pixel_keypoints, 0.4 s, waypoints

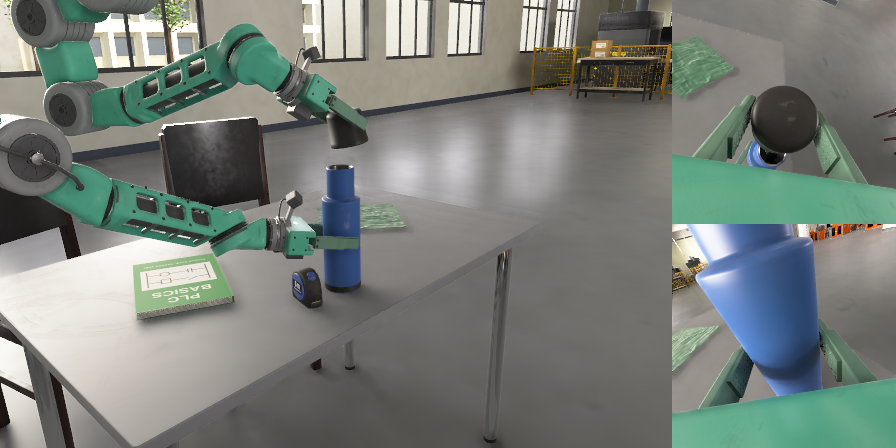R 23 26 1085, 93 4 36, 34 28 -90, 73. L 28 -194 1038, 73 38 57, 56 15 -82, 71. Base. Camera 1202, -2 -95 -31

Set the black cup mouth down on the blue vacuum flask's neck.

R454515500503509495518526506 L453315483514363488491362480 B500500500
